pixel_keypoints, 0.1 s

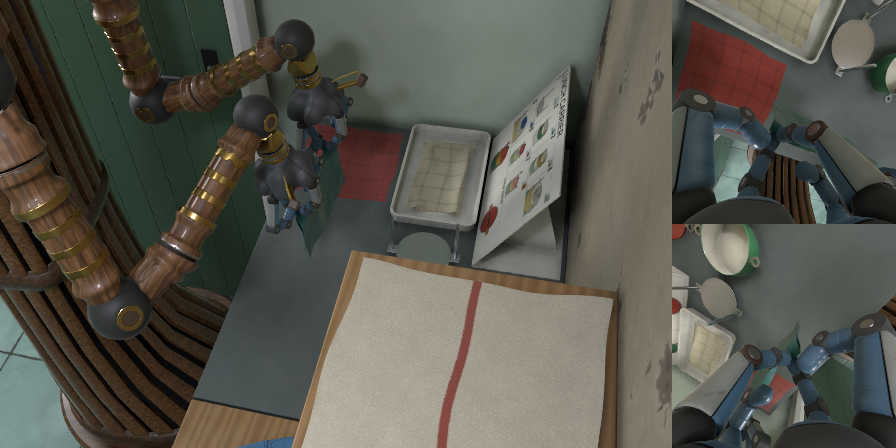R -66 -28 1571, 28 59 76, -84 -23 49, 0, tips 0 0 172, 34 0 132, 0 17 180, -34 0 132. L -12 -176 1695, 25 68 69, 79 27 -55, 0, tips 0 -1 171, 34 0 132, 1 -18 181, -34 0 132. Base. Camera 2155, -6 -66 -75

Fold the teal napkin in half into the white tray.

R452412508476468507468466507t500502499i500500500m500493497r500500500 L481311506500374506494371506t500499500i500500500m499505498r500500501
